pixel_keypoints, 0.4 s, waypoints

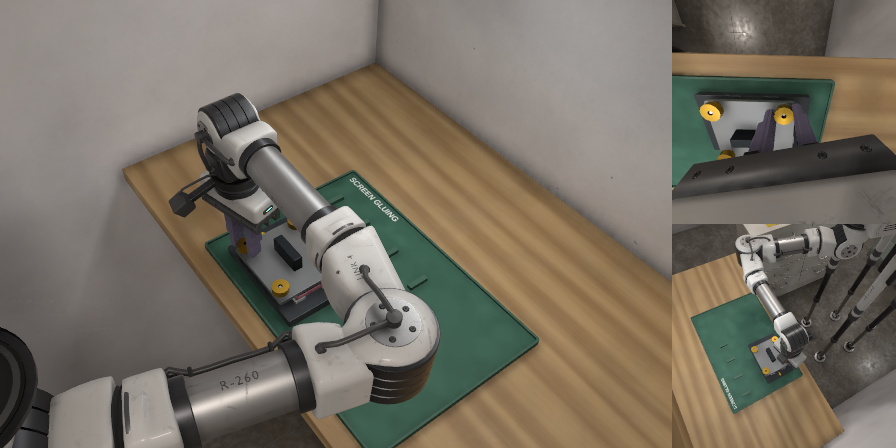R -136 28 1018, 0 68 73, -77 -46 43, 25. Base. Camera 819, 1 -68 -73

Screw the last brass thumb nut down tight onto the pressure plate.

R401441501408542497411513504 B500500500
